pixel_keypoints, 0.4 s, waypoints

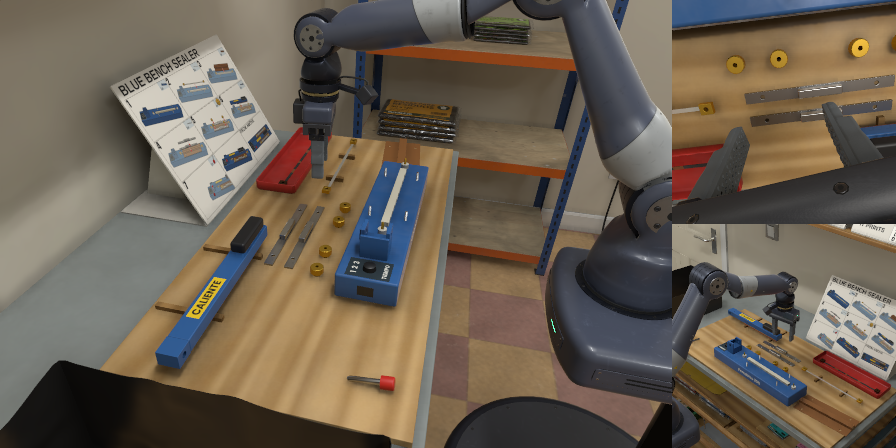R -29 -112 922, -2 85 52, -8 52 -85, 66. Base. Camera 1408, 2 -84 -54

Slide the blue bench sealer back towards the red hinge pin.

R516342402496431402533458420 B500500500
